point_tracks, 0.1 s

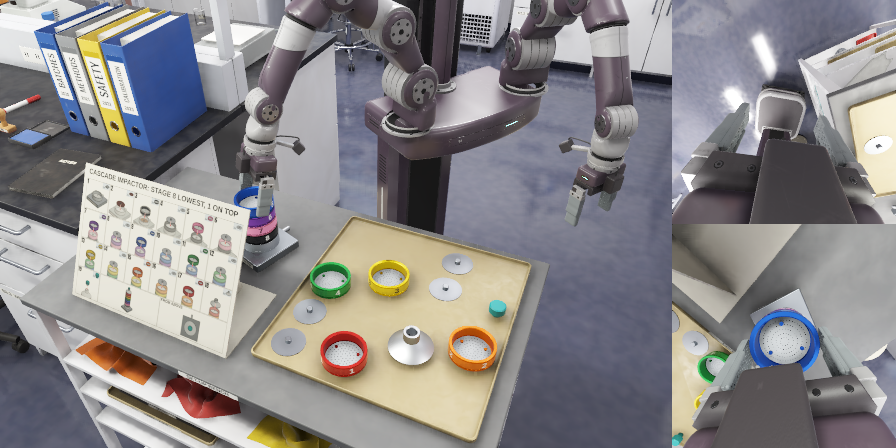R -186 -57 1259, -17 83 52, -48 -53 70, 94. L 568 -29 1241, 4 78 62, -87 33 -36, 94. Base. Camera 877, -4 -78 -62
0: (258.3, 150.4, 1.196)
1: (262.9, 211.0, 1.219)
2: (244.1, 185.8, 1.298)
10: (601.8, 165.0, 1.166)
11: (569.5, 218.5, 1.220)
12: (605.5, 202.1, 1.261)
base: (0.000, 0.000, 0.000)

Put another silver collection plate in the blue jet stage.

0: (257.7, 146.0, 1.189)
1: (262.3, 207.1, 1.212)
2: (243.5, 182.0, 1.291)
10: (601.9, 164.9, 1.166)
11: (569.6, 218.5, 1.220)
12: (605.5, 202.1, 1.261)
